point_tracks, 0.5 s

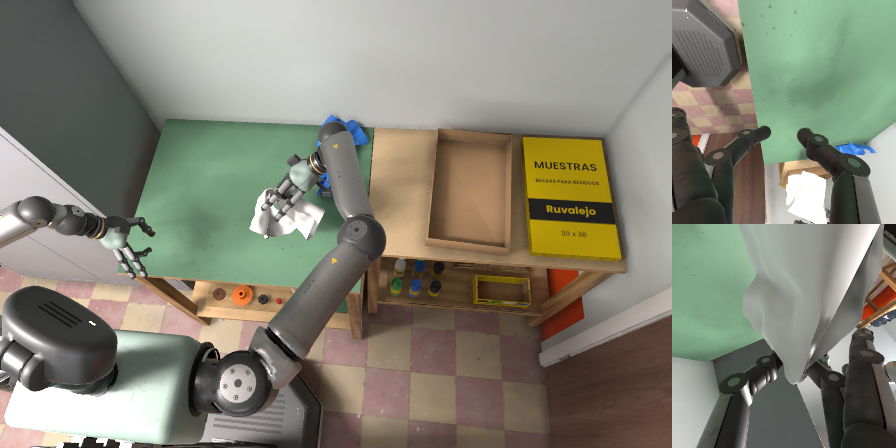R -162 -87 1269, -72 43 54, -11 70 -71, 0, tips 0 -8 146, 23 84 143, 0 10 148, -23 78 145. L -544 51 1320, 49 26 83, 8 -96 25, 30, tips 0 25 145, 23 -102 129, 0 -23 146, -23 -100 132. Base. Camera 2150, -6 -43 -90
0: (306.7, 170.3, 1.204)
1: (277.6, 189.2, 1.276)
2: (276.2, 193.9, 1.262)
3: (0.000, -0.008, 0.146)
4: (0.023, 0.084, 0.143)
5: (0.000, 0.010, 0.148)
6: (-0.023, 0.078, 0.145)
10: (109.7, 230.3, 1.221)
11: (148.7, 232.2, 1.327)
12: (145.5, 248.9, 1.314)
13: (0.000, 0.025, 0.145)
14: (0.023, -0.102, 0.129)
15: (0.000, -0.023, 0.146)
16: (-0.023, -0.100, 0.132)
base: (0.000, 0.000, 0.000)

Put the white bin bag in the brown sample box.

0: (305.9, 165.2, 1.216)
1: (277.4, 189.5, 1.278)
2: (275.7, 192.9, 1.261)
3: (0.000, 0.002, 0.142)
4: (0.023, 0.088, 0.140)
5: (0.000, -0.005, 0.142)
10: (109.5, 230.3, 1.221)
11: (148.6, 232.1, 1.327)
12: (145.4, 248.9, 1.314)
16: (-0.023, -0.103, 0.128)
